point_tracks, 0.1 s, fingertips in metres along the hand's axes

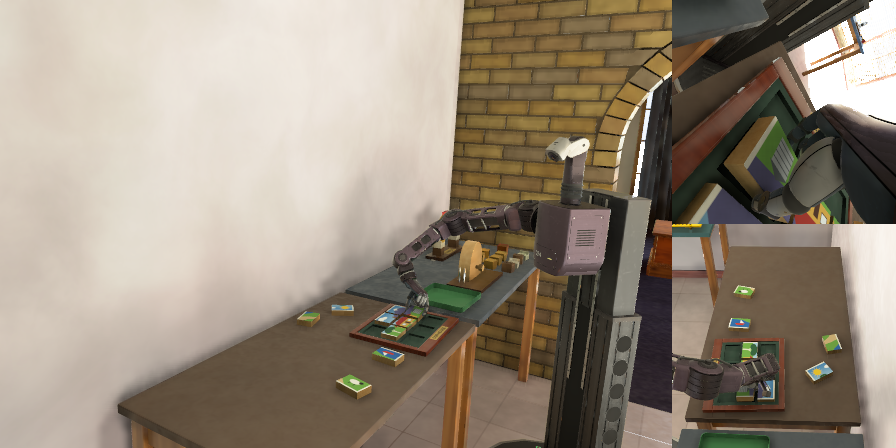R 300 328 2004, -23 97 -5, 86 18 -48, 37, tips 14 5 105, 12 71 105, 5 38 52, -9 36 47, -19 35 42. Base. Camera 767, 3 -98 -21
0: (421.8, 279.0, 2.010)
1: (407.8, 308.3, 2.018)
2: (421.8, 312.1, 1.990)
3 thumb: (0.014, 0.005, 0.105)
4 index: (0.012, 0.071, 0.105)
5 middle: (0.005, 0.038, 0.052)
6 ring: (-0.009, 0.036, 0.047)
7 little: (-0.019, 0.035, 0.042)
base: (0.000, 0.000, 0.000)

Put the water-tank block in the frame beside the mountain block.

0: (420.9, 280.2, 2.010)
1: (409.2, 310.2, 2.013)
2: (419.5, 312.8, 1.993)
3 thumb: (0.014, 0.018, 0.104)
4 index: (0.014, 0.060, 0.104)
5 middle: (0.005, 0.037, 0.053)
6 ring: (-0.009, 0.036, 0.046)
7 little: (-0.018, 0.035, 0.042)
